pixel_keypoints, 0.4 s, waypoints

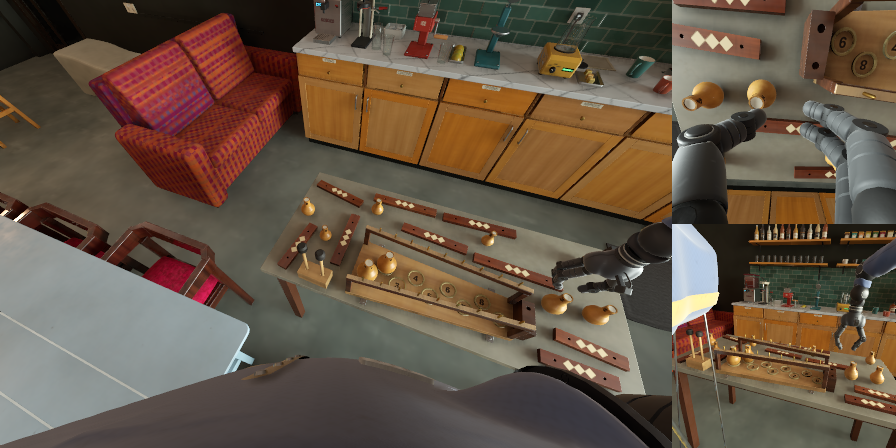R 722 184 770, 0 57 82, -93 -30 21, 44, tips 0 -34 177, 15 33 178, -15 32 178. Base. Camera 933, -1 -58 -82

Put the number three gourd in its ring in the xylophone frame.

R778582543752609540734600536t500500500i500500500m500500500 B500500500
